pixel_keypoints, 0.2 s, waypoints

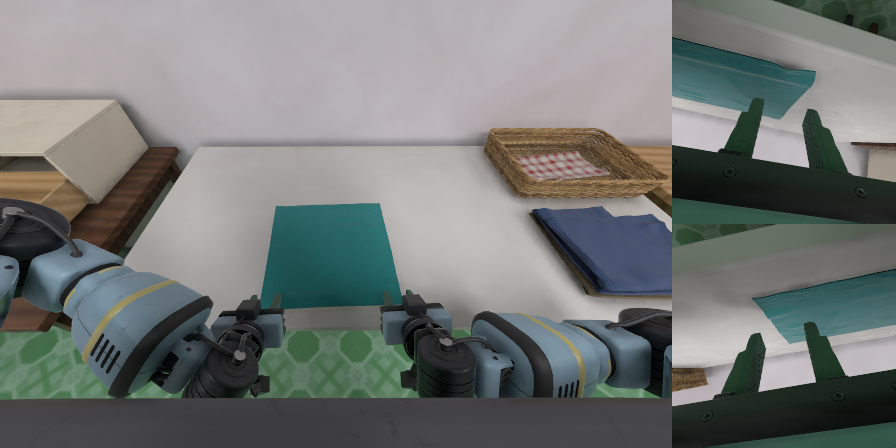R 135 158 512, -3 -17 98, -100 5 -2, 40. L -150 164 505, -2 -17 98, -100 4 -2, 40. Base. Head 0 50. Camera 544, 0 -64 -77

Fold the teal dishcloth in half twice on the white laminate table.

R574663539568609528542610529 L420671542422615530449614531 B500499500
